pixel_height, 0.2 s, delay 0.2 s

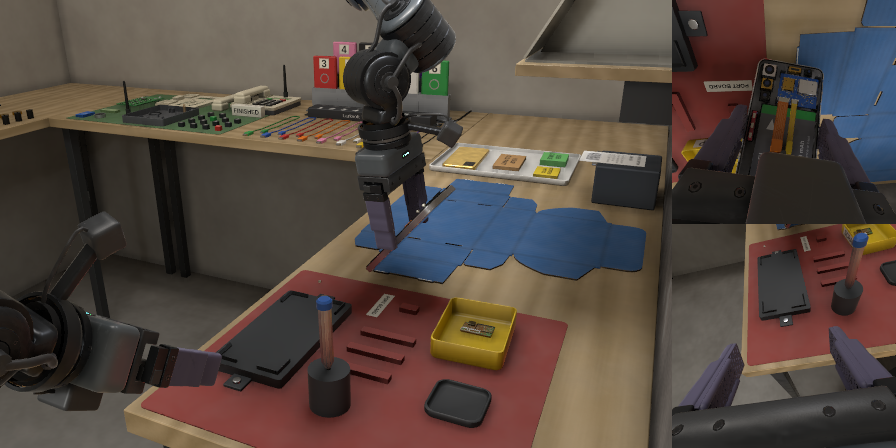R -167 323 494, 36 57 73, 90 1 -44, 90. L 84 335 821, 17 98 3, 59 -13 80, 76. Base. Camera 426, -1 37 93, 100 2 0

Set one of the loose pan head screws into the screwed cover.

R161354103 L402229092494466498490 B500500500
